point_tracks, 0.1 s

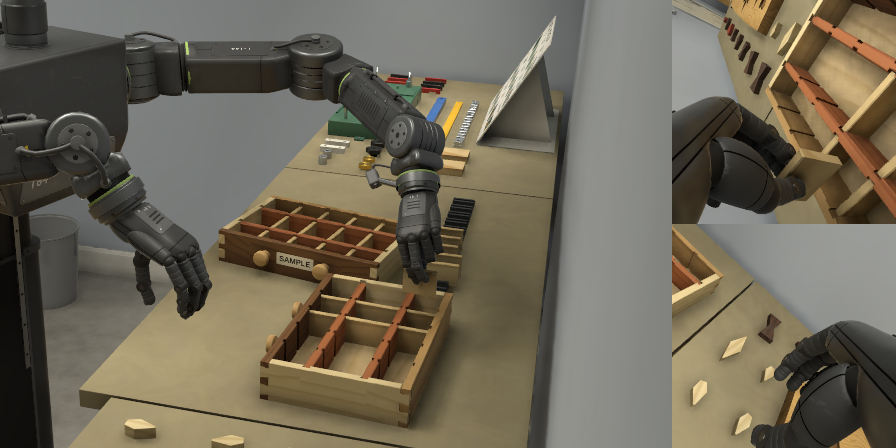R -187 85 1110, -4 92 38, 97 13 -21, 39, tips 13 14 104, 18 65 106, 3 65 105, -10 65 103, -23 67 91. L 125 73 1433, 25 93 28, 28 -35 90, 3, tips 12 -31 105, 19 -47 106, 5 -48 105, -8 -34 50, -18 -34 44. Base. Camera 720, 4 -93 -38
0: (167.2, 199.0, 1.064)
1: (146.0, 294.3, 1.116)
2: (194.4, 301.6, 1.104)
3: (0.013, 0.014, 0.104)
4: (0.018, 0.065, 0.106)
5: (0.003, 0.065, 0.105)
6: (-0.010, 0.065, 0.103)
7: (-0.023, 0.067, 0.091)
10: (400.9, 196.2, 1.399)
11: (421.6, 269.6, 1.444)
12: (418.5, 275.8, 1.423)
13: (0.012, -0.031, 0.105)
14: (0.019, -0.047, 0.106)
15: (0.005, -0.048, 0.105)
16: (-0.008, -0.034, 0.050)
17: (-0.018, -0.034, 0.044)
base: (0.000, 0.000, 0.000)

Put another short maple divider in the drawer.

0: (167.2, 199.1, 1.064)
1: (146.0, 294.4, 1.116)
2: (194.3, 301.7, 1.104)
3: (0.012, 0.014, 0.104)
5: (0.003, 0.064, 0.105)
6: (-0.010, 0.066, 0.103)
10: (391.8, 205.3, 1.331)
11: (412.9, 282.8, 1.374)
12: (409.7, 288.7, 1.356)
13: (0.014, -0.047, 0.099)
14: (0.018, -0.038, 0.103)
15: (0.005, -0.041, 0.102)
16: (-0.008, -0.035, 0.048)
17: (-0.018, -0.035, 0.043)
